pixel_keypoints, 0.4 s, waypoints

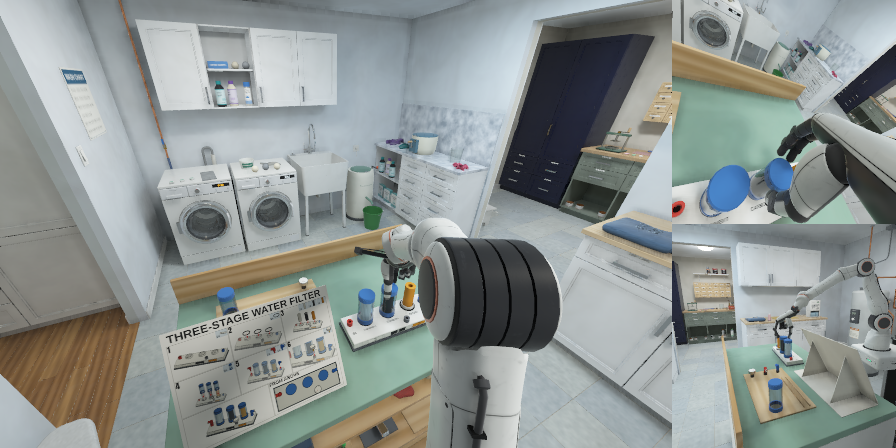R 185 214 904, -1 88 48, 31 -45 84, 62, tips 22 25 177, 34 108 178, 9 109 178, -14 57 93, -31 56 84. Base. Camera 1644, 0 -88 -48

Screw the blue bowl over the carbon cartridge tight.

R557548500554601504551580496t499507500i500493500m500493500r500499499l501500500 B500500500
